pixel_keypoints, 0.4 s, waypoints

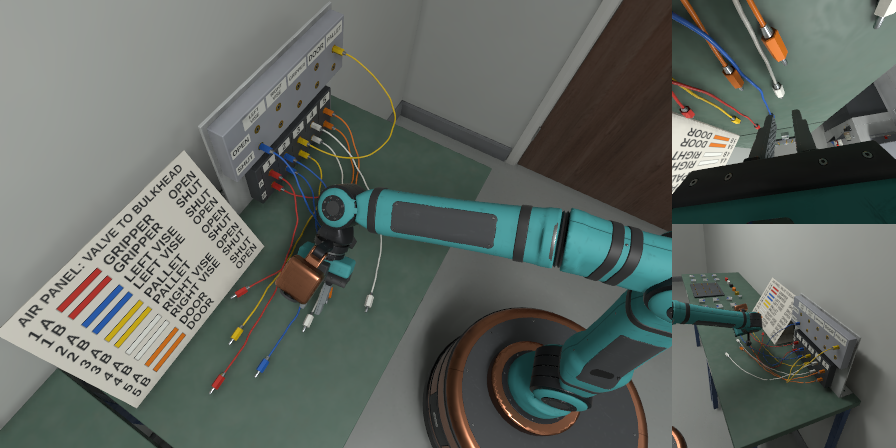R -50 168 857, -29 91 29, 92 36 -19, 23. Camera 897, 2 -49 -87

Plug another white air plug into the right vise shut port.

R488564543464630541481643542
